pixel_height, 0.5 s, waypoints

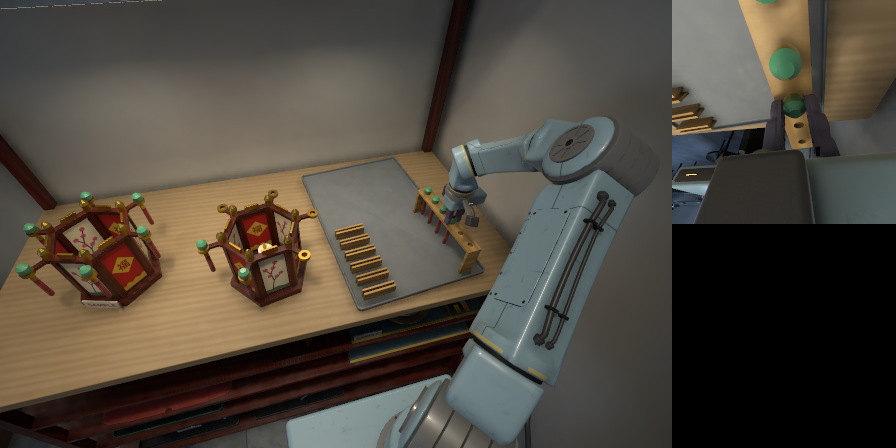R 313 631 628, 0 100 0, 95 0 32, 21. Base. Camera 747, 0 72 69, 100 0 0

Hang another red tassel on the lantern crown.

R459186230500500500479
